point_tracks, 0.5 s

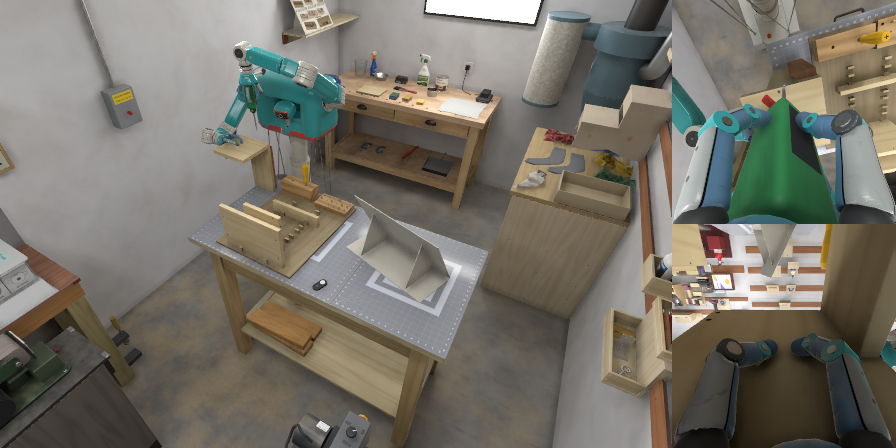R -475 -385 1873, 86 31 -41, 35 -93 2, 22, tips 0 -17 123, 18 0 123, 0 18 122, -18 0 123. L -395 -582 1779, 3 77 64, 100 0 -4, 35, tips 0 23 121, 24 0 122, 0 -26 122, -24 0 122. Base. Camera 2123, 0 -77 -63
0: (220.7, 139.3, 1.923)
1: (237.0, 148.7, 1.873)
2: (240.1, 140.8, 1.874)
3: (0.000, -0.017, 0.123)
4: (0.018, 0.000, 0.123)
5: (0.000, 0.018, 0.122)
6: (-0.018, 0.000, 0.123)
10: (246.0, 72.3, 1.702)
11: (256.4, 98.4, 1.778)
12: (244.8, 98.6, 1.780)
13: (0.000, 0.023, 0.121)
14: (0.024, 0.000, 0.122)
15: (0.000, -0.026, 0.122)
16: (-0.024, 0.000, 0.122)
base: (0.000, 0.000, 0.000)

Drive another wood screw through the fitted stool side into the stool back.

0: (220.8, 139.3, 1.923)
1: (237.6, 147.2, 1.873)
2: (239.6, 142.2, 1.874)
3: (0.000, 0.012, 0.103)
4: (-0.024, -0.002, 0.083)
5: (0.000, -0.023, 0.083)
6: (0.024, -0.002, 0.080)
10: (240.5, 72.2, 1.695)
11: (249.6, 98.4, 1.771)
12: (241.1, 98.5, 1.773)
13: (0.000, -0.006, 0.102)
14: (-0.017, -0.002, 0.089)
15: (0.000, 0.017, 0.088)
16: (0.017, -0.002, 0.089)
